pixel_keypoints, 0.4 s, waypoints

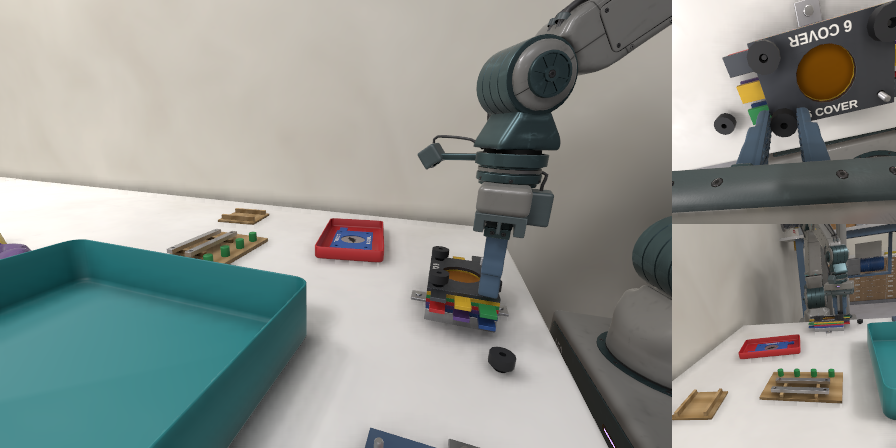R 186 69 387, -2 96 27, 48 -23 85, 24. Base. Camera 231, 2 -96 -28

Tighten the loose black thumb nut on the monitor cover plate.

R668435498641586538662581462 B500500500
